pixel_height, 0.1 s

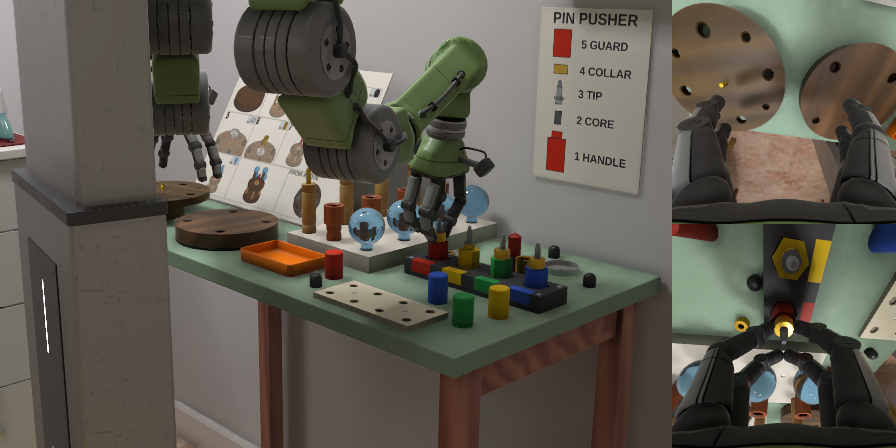R 145 378 1428, -12 99 10, -65 0 -76, 18, tips 18 -17 147, 18 17 147, -18 6 144, -18 -8 144. L -283 339 1710, 0 100 0, 77 0 -64, 126, tips 18 74 147, 18 -74 147, -18 -74 147, -18 74 147. Base. Camera 448, 0 25 97, 100 0 0

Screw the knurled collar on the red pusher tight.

R430227070500520500484t500518493i500475489m500484492r500515492 L181167109500500500500
